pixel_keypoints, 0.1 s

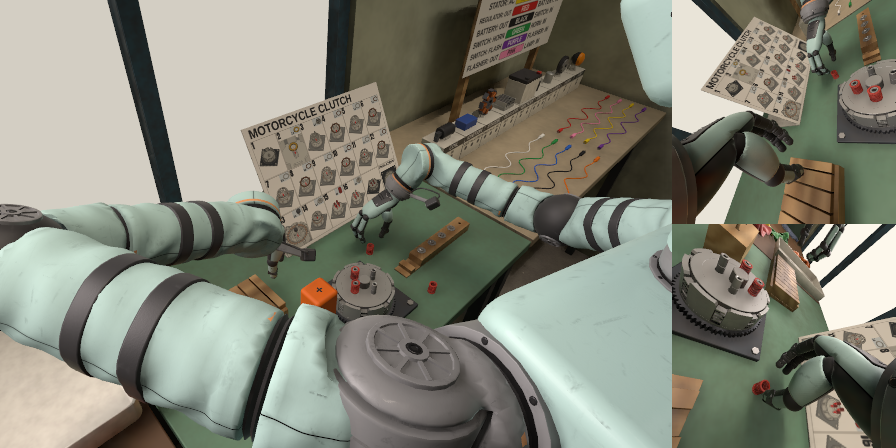R 82 26 980, -5 76 65, -96 14 -25, 33, tips 13 16 104, 20 62 105, 5 62 105. L -109 71 766, -6 76 65, -1 65 -76, 28, tips 13 -19 104, 20 -59 106, 6 -59 105. Base. Camera 709, 6 -76 -65

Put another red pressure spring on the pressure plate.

R541454503546514503523520502t500499500i500500500m500500500 L436481500437575497440543503t500501500m500500500 B500500500
